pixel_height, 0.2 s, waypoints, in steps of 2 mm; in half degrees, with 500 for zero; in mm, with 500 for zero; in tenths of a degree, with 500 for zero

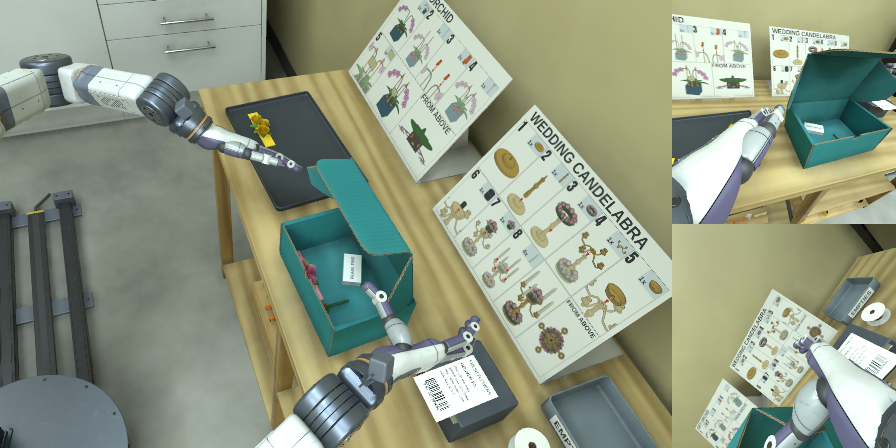R 202 675 425, 15 -1 99, 96 24 -14, 96, tips 15 -36 106, 21 130 107, 4 131 108, -13 130 104, -31 125 83. L -73 781 699, 30 74 -61, -91 3 -41, 30, tips 55 -104 74, 26 -143 97, 4 -153 102, -18 -145 97, -40 -123 85. Base. Camera 1718, 9 77 63, 99 -11 0

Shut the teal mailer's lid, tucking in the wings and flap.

R422297521500500500500t500500500i500500500m500500500r500500500l500500500 L262188474486487495500t501500500m500500500l500499500 B500500500
